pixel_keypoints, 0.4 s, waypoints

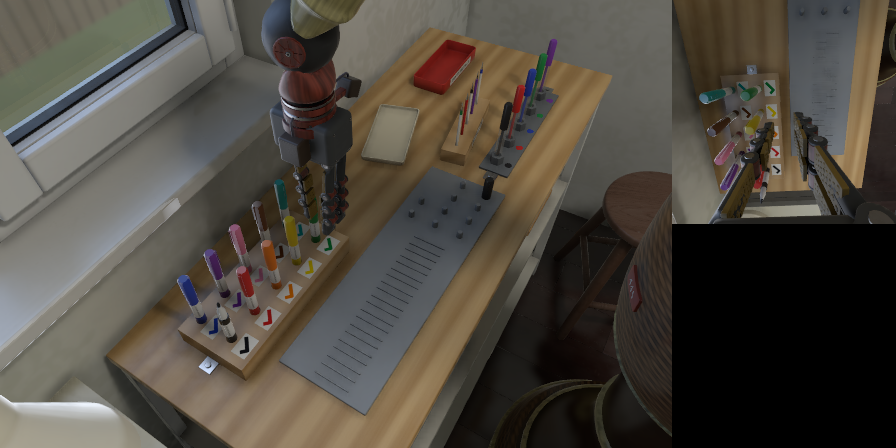R -21 -19 775, 6 65 75, 83 39 -40, 28. Camera 755, -6 -65 -76

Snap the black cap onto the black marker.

R568350596552432584579448586
